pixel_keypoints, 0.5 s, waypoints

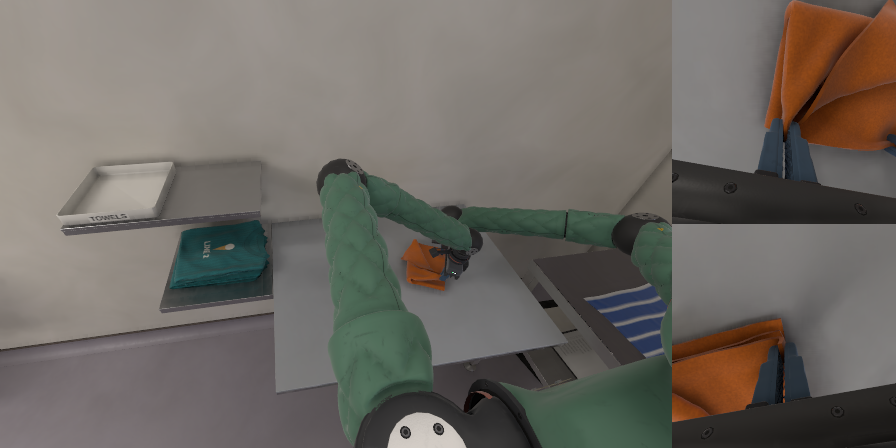R 450 116 1284, 14 67 73, 95 12 -29, 4. L 394 192 1135, -11 66 74, 29 -69 66, 5. Base. Camera 966, 2 -74 -67

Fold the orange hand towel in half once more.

R612510494602536497611539495 L619548500606575497605579503 B500500500
